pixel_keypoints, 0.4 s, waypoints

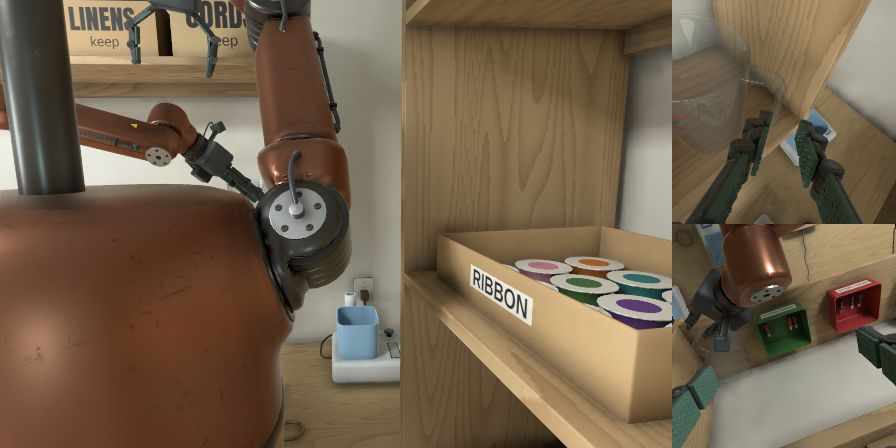R -354 -334 899, -19 89 42, -97 -12 -19, 138. L -202 -72 1036, 57 50 65, 69 15 -71, 29. Camera 634, -2 -99 -17

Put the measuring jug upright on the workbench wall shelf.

R339180500 L371402433415449437404446439
